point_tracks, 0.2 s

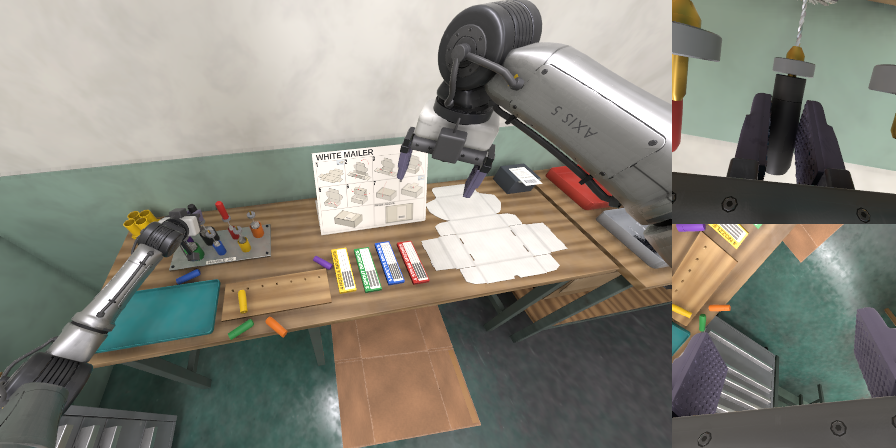R 161 -78 393, 0 65 76, 91 32 -27, 94. L -458 -24 788, -5 -37 93, -100 6 -3, 21. Camera 741, 0 -65 -76
0: (465.3, 97.1, 0.301)
1: (400.2, 165.5, 0.408)
2: (472.5, 184.5, 0.377)
10: (172.1, 230.4, 0.676)
11: (186.7, 215.9, 0.787)
12: (199.6, 215.2, 0.788)

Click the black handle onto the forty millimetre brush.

0: (465.3, 97.6, 0.301)
1: (400.2, 165.9, 0.408)
2: (472.5, 184.9, 0.377)
10: (174.1, 233.7, 0.683)
11: (190.0, 219.6, 0.795)
12: (199.7, 219.0, 0.796)
